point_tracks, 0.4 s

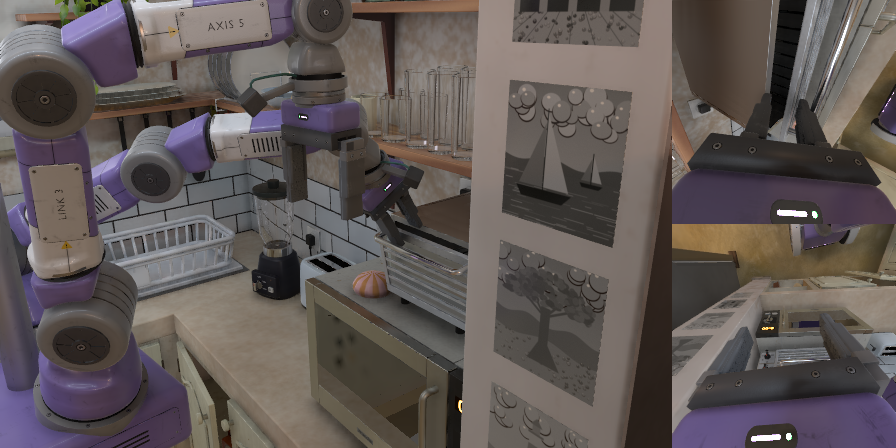R -16 -31 781, 3 94 34, -67 -23 71, 94. L 117 9 1058, 46 69 56, -69 68 -26, 36. Camera 544, -3 -94 -34
0: (318.1, 102.5, 0.741)
1: (353.4, 208.1, 0.741)
2: (294.1, 189.7, 0.822)
10: (373.6, 176.9, 0.990)
11: (392.7, 239.5, 1.050)
12: (414.3, 217.2, 1.065)

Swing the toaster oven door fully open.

0: (319.6, 102.7, 0.741)
1: (354.7, 208.3, 0.741)
2: (295.3, 189.9, 0.822)
10: (364.2, 184.7, 0.982)
11: (385.7, 245.9, 1.044)
12: (406.3, 223.3, 1.058)
